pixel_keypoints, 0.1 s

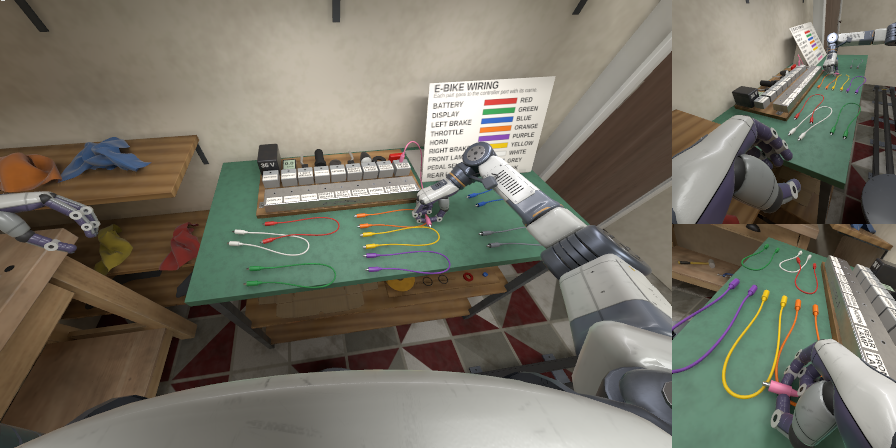R 277 -3 690, -2 84 54, -100 -4 3, 1, tips 17 35 106, 19 56 108, 6 45 63, -10 41 57, -21 41 51. L -495 28 429, 50 69 52, -61 71 -36, 24, tips 15 -28 124, 21 -66 125, 4 -66 125, -12 -67 122, -27 -69 109. Base. Camera 539, 0 -61 -79

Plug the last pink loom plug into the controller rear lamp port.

R599439489590494490587494489t502509496i501490494m500501499r499501500l500501500 L163449500233531503253509498t500500500i500500499m500501500r500500500l500500500 B500500500
